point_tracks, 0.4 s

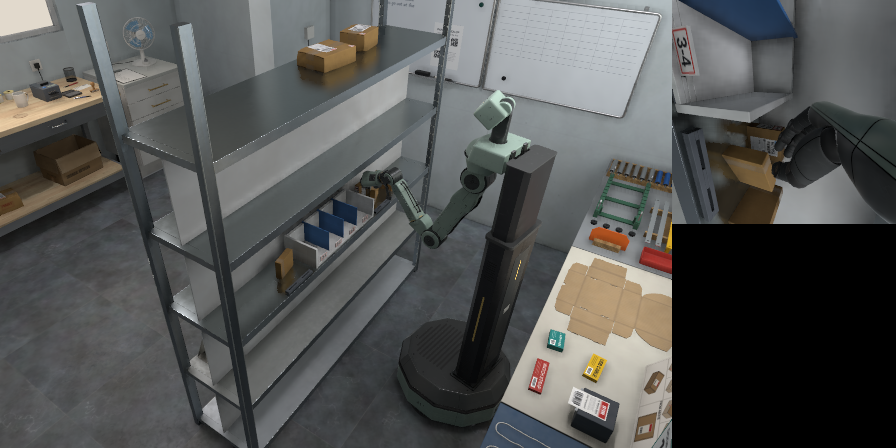R 189 -201 2532, 18 9 98, -97 -14 19, 17, tips 19 38 149, 31 74 150, 8 74 150, -13 48 80. Base. Camera 1440, 1 -81 -58
0: (368.5, 180.3, 2.415)
1: (374.7, 184.9, 2.529)
2: (367.6, 184.0, 2.536)
3: (0.019, 0.038, 0.149)
4: (0.031, 0.074, 0.150)
5: (0.008, 0.074, 0.150)
6: (-0.013, 0.048, 0.080)
base: (0.000, 0.000, 0.000)

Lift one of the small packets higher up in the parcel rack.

0: (368.6, 180.5, 2.415)
1: (375.4, 185.1, 2.528)
2: (366.8, 184.0, 2.537)
3: (0.019, 0.033, 0.149)
4: (0.031, 0.079, 0.150)
5: (0.008, 0.079, 0.150)
6: (-0.013, 0.049, 0.080)
